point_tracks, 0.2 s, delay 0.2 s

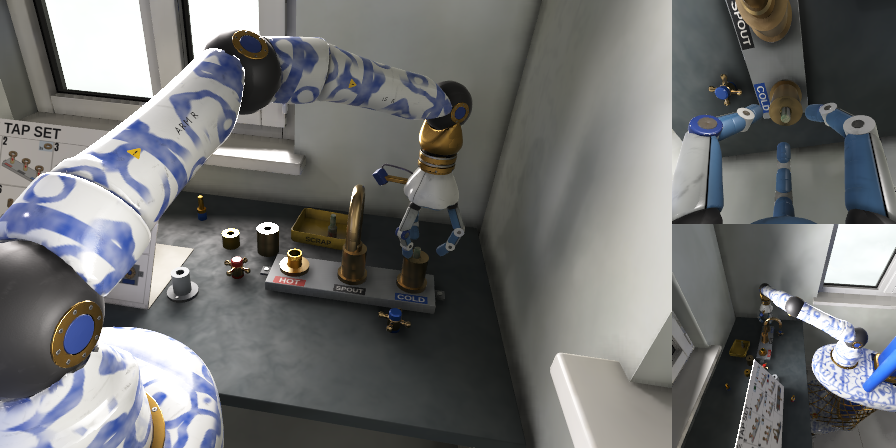R 155 35 819, -6 86 51, 75 -30 59, 55, tips 0 -36 147, 31 18 146, -31 17 146. Base. Camera 564, 6 -85 -52
0: (431.7, 182.6, 0.758)
1: (406.9, 249.3, 0.797)
2: (433.7, 235.9, 0.841)
3: (0.000, -0.036, 0.147)
4: (0.031, 0.018, 0.146)
5: (-0.031, 0.017, 0.146)
base: (0.000, 0.000, 0.000)

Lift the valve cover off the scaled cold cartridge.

0: (425.2, 202.8, 0.781)
1: (402.0, 265.2, 0.825)
2: (426.2, 253.6, 0.862)
3: (0.000, -0.030, 0.147)
4: (0.027, 0.016, 0.146)
5: (-0.027, 0.015, 0.146)
